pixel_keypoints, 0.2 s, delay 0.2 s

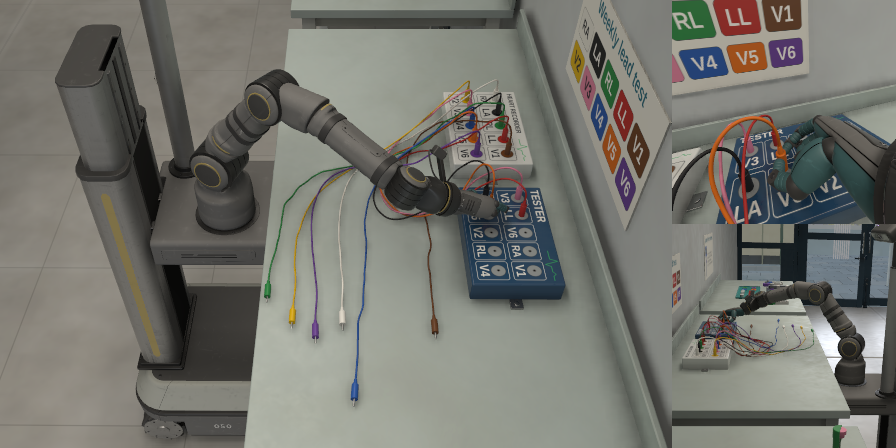R 304 -41 1413, 46 -4 89, 82 39 -41, 2, tips 15 28 90, 16 49 92, 6 37 53. Base. Camera 1917, -1 -69 -72

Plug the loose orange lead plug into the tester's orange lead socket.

R635474504649470503656474505t500504498i501496498m500500500 B500500500
